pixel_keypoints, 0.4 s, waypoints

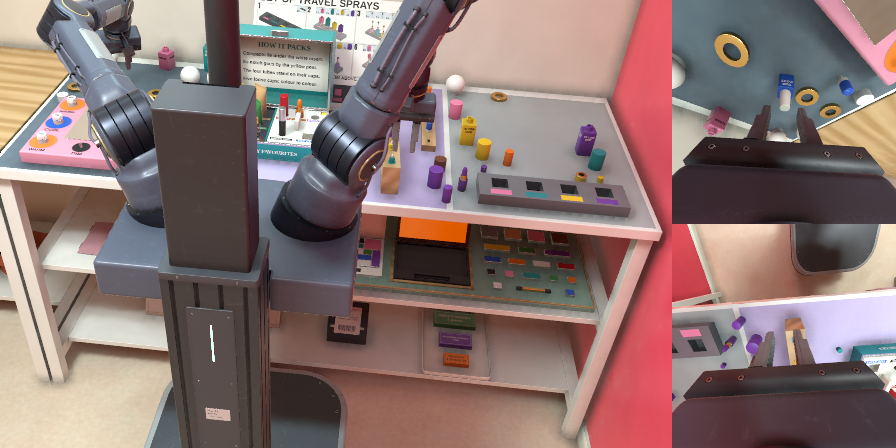R 148 -171 1595, -4 80 60, -99 -9 5, 26. L -587 -429 1977, -21 49 84, -90 23 -36, 37. Base. Camera 1749, 5 -79 -61

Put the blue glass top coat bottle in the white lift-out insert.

L284243517275290517296285516 B500500500
